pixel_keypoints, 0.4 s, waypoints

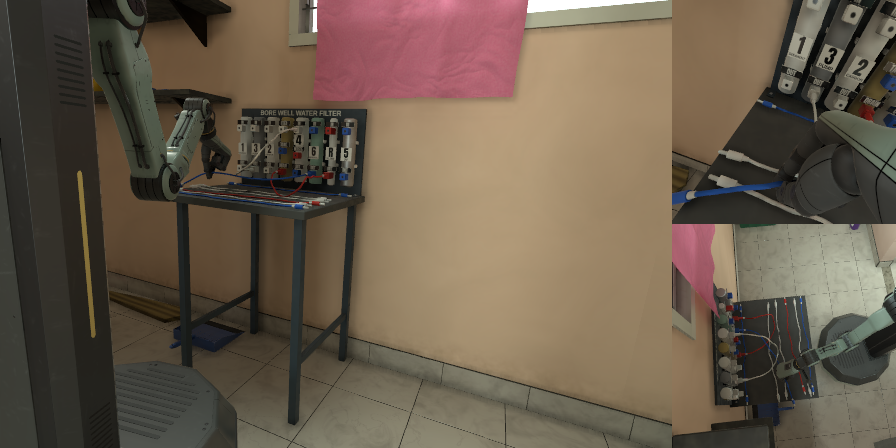R -474 -186 1339, -32 90 30, 49 -12 86, 0, tips 13 53 147, 23 63 151, 8 55 75, -13 52 68. Base. Camera 887, 5 -98 -20

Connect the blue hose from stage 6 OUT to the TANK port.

R380382559376427557380427555t508505500i502489496r500500500 B500500500
